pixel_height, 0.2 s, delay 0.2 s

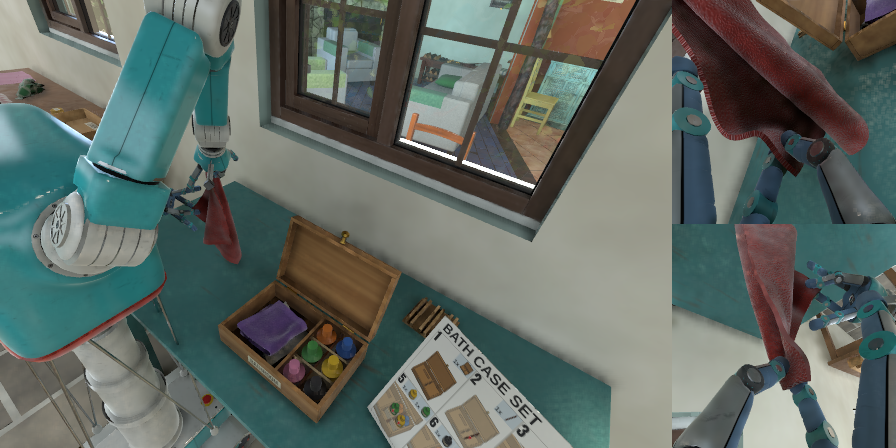R -286 463 778, -24 83 50, -75 -49 46, 0, tips 0 -3 124, 76 0 122, 0 10 125, -75 0 122. L -371 627 824, 97 25 -2, -3 3 -100, 0, tips 0 5 125, 85 0 118, 0 -3 127, -81 0 120. Base. Camera 811, 6 61 79, 100 -10 0

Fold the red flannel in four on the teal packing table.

R214174343511475496500t500526480i500500500m500464470r500500500 L194205193501510513500t500473481i500500500m500540469r495500497 B500500500
